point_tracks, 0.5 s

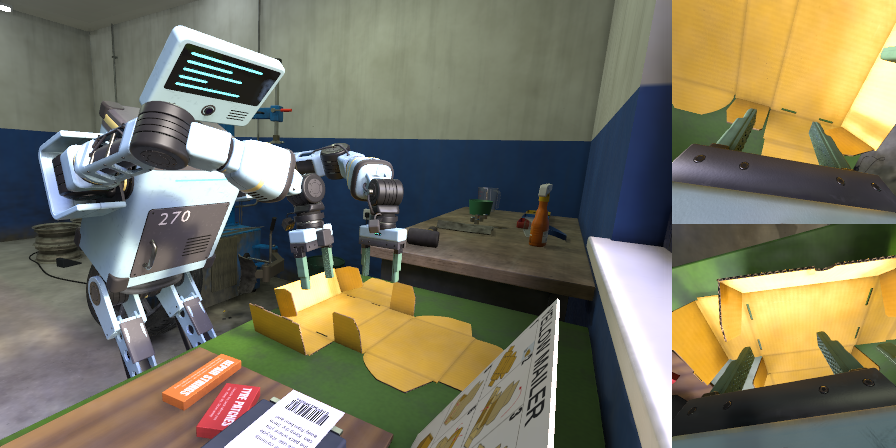R -42 127 845, 14 99 8, 52 -14 84, 88. L 113 128 923, -5 99 13, -82 -11 57, 74. Base. Camera 375, 5 -98 -18
0: (309.6, 226.6, 0.835)
1: (303.3, 283.6, 0.799)
2: (329.2, 271.3, 0.890)
10: (381.9, 226.6, 0.908)
11: (363.2, 269.6, 0.949)
12: (395.8, 276.5, 0.896)
base: (0.000, 0.000, 0.000)

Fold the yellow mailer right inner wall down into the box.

0: (291.4, 214.5, 0.739)
1: (287.2, 277.6, 0.733)
2: (313.3, 260.1, 0.809)
10: (375.3, 252.8, 0.917)
11: (359.5, 293.4, 0.963)
12: (385.4, 301.7, 0.915)
